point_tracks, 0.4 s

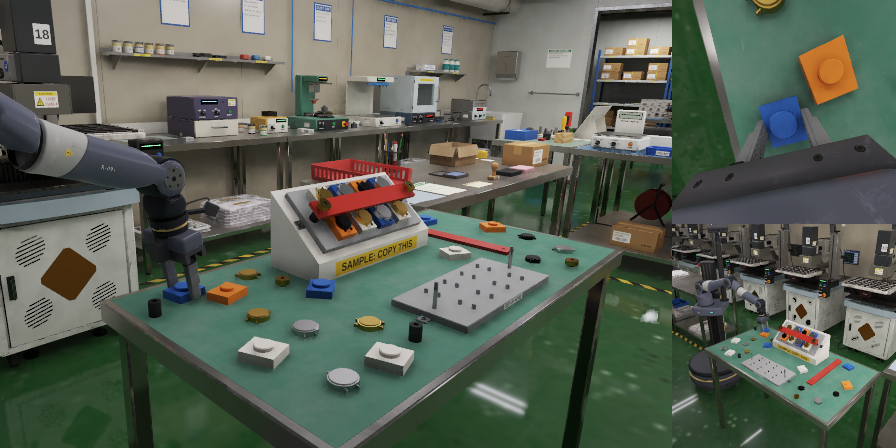R -289 122 985, 7 91 40, 83 16 -53, 49. Base. Camera 404, 3 -96 -27
0: (170.1, 229.8, 0.937)
1: (170.6, 283.2, 1.003)
2: (195.4, 291.5, 0.966)
base: (0.000, 0.000, 0.000)

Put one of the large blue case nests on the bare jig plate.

0: (164.2, 213.0, 0.905)
1: (167.6, 269.9, 0.968)
2: (187.4, 277.5, 0.935)
